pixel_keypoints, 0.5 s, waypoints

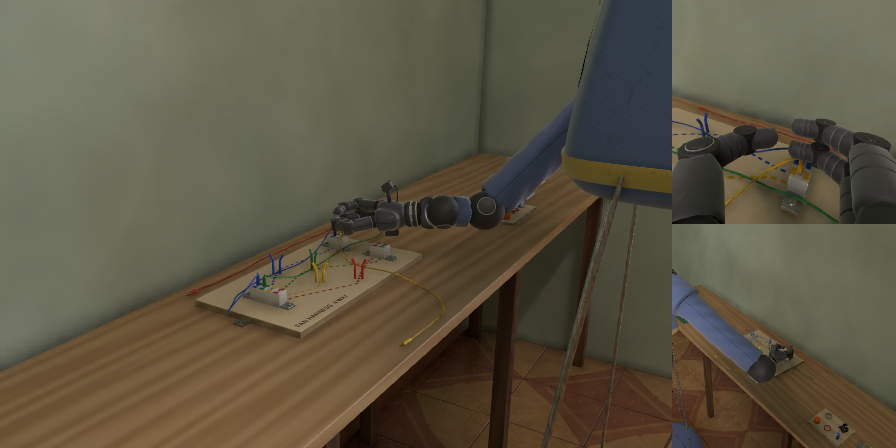R -5 -11 1687, -96 6 26, 23 -33 92, 13, tips 0 -19 158, 15 17 160, -15 16 160. Base. Camera 604, 0 -95 -31

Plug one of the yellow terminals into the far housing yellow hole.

R546497503496505501501497505t500499500i500500500m500500500 B500500500
